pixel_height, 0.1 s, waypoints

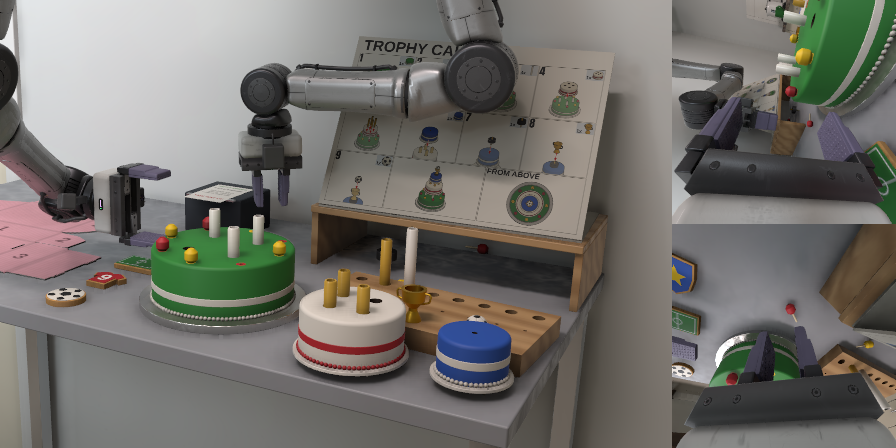R -92 345 1412, 3 100 4, 98 -4 20, 28. L -260 355 1350, 92 0 -39, 0 100 0, 94. Base. Camera 465, 1 26 96, 100 -4 0

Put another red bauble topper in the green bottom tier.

R277230060495484503500 L157206111500500501500 B500500500
